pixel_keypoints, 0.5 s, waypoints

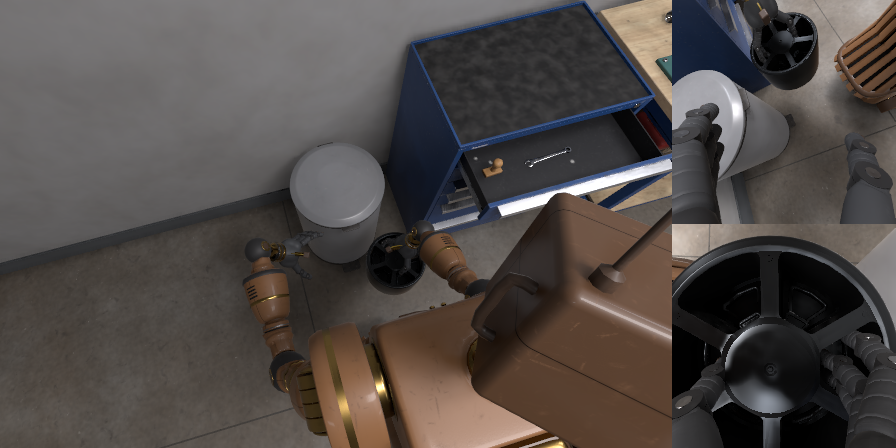R 233 134 1468, -29 47 84, -39 -86 35, 86, tips 0 -62 145, 23 64 145, 0 42 147, -23 46 146. L -83 105 1255, 61 12 78, -15 99 -3, 126, tips 0 75 145, 23 -74 147, 0 -74 147, -23 -74 147. Camera 1975, -3 -36 -93

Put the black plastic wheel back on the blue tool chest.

R575518468565554472556522469t500538499i500472502m500476496r500487500 L449542499t500501500i500500501m500500500r500500500
